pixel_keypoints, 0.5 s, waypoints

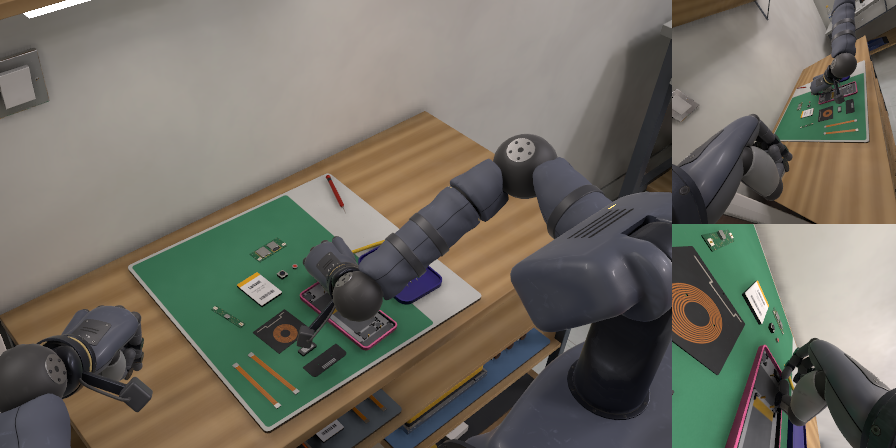R -2 93 1384, 24 24 94, -66 -67 34, 0, tips 17 37 106, 19 54 108, 7 43 68, -10 41 61, -21 40 55. L -252 175 998, 5 54 84, -24 83 -51, 0, tips 21 -44 80, 17 -48 125, 6 -44 74, -10 -40 66, -22 -39 60. Base. Camera 1796, 2 -75 -66

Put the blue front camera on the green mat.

R480553495t501501499i500498499m500500500r500500500l500500500 L270646500296718500301696500t500500500i500499500m500500500r500500500l500500501 B500500500
